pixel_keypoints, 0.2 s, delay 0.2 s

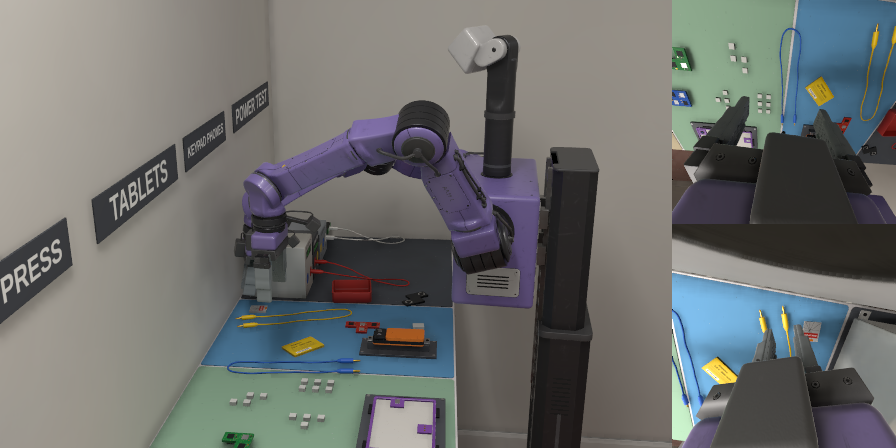R -209 150 1851, -18 94 28, -22 -31 92, 28. L -129 125 1573, 2 95 32, 21 -31 92, 94. Base. Camera 814, -2 -95 -32

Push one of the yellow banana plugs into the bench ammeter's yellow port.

R421538505413613505411601505 L433507500
